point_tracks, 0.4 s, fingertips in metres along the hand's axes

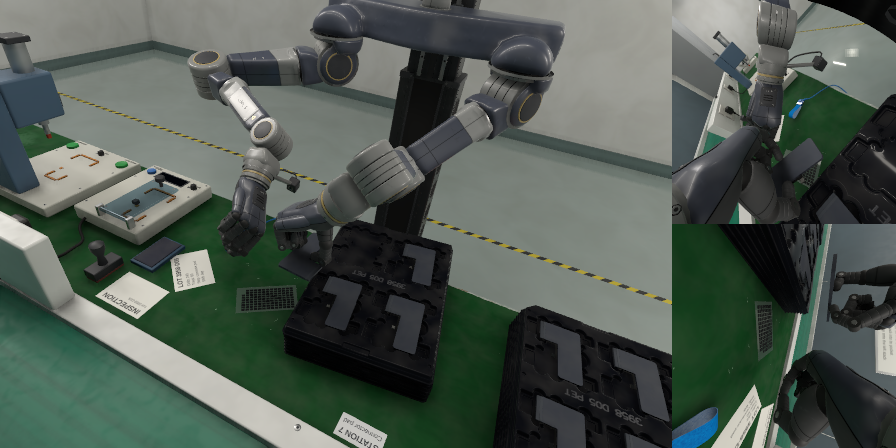R -216 48 734, -72 68 12, 47 61 -64, 0, tips 18 38 106, 20 52 108, 7 44 68, -10 42 60, -21 41 55. L -59 56 667, -14 83 54, 84 39 -38, 19, tips 17 -23 107, 17 -69 108, 6 -45 63, -10 -43 56, -22 -41 51. Camera 563, 9 -80 -60
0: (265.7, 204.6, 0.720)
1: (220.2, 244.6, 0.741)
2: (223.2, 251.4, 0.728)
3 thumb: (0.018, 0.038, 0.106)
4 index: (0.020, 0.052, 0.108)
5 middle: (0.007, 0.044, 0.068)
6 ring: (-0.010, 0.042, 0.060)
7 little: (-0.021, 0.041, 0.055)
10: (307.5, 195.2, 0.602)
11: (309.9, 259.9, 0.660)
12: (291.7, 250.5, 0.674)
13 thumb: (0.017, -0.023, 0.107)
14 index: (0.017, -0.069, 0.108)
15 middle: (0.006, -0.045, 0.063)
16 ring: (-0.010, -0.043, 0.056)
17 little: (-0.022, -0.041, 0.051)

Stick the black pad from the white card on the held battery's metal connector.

0: (281.3, 200.4, 0.745)
1: (236.0, 242.1, 0.750)
2: (240.9, 248.4, 0.739)
3 thumb: (0.018, 0.040, 0.105)
4 index: (0.020, 0.049, 0.106)
5 middle: (0.007, 0.044, 0.067)
10: (307.5, 195.1, 0.602)
11: (306.4, 258.1, 0.662)
12: (295.1, 252.3, 0.672)
13 thumb: (0.017, -0.030, 0.104)
14 index: (0.018, -0.061, 0.105)
15 middle: (0.006, -0.045, 0.064)
